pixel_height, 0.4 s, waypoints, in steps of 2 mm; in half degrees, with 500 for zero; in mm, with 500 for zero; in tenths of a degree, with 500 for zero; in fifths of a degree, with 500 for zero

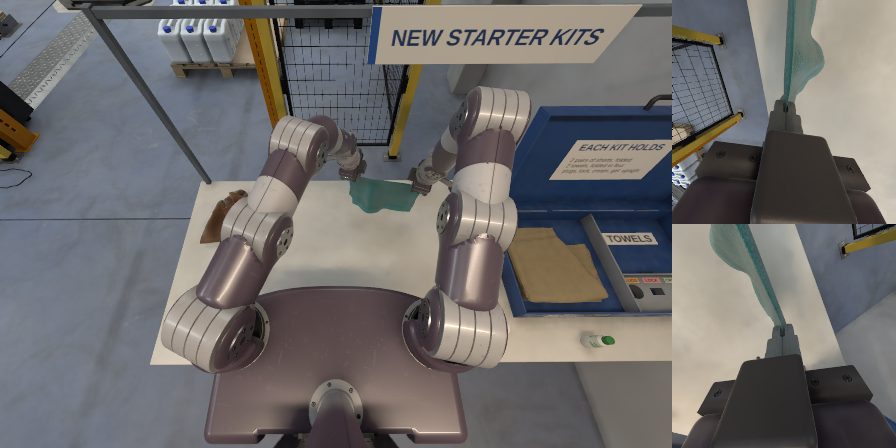R 272 751 540, 3 94 34, 32 -34 89, 4. L 69 748 582, 23 94 26, -29 32 -90, 4. Base. Head 0 62. Camera 1761, 0 88 47, 100 0 0

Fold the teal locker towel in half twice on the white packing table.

R415186503501499497496 L355175507504497500496 B500500500
